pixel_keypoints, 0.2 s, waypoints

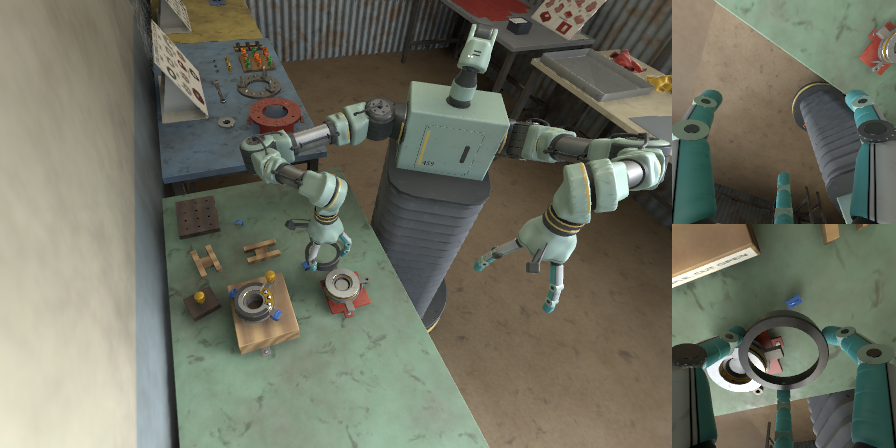R -36 79 1027, -7 65 76, 46 -65 60, 93, tips 0 -56 147, 48 28 147, -46 26 147. L 375 98 744, -7 65 75, -99 -16 4, 142, tips 0 82 147, 71 -41 147, -71 -41 147. Base. Camera 928, 7 -65 -75

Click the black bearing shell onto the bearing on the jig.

R506525462494586469510547462t500530495i461477489m539478488 L712515500642560500722580500 B500500500
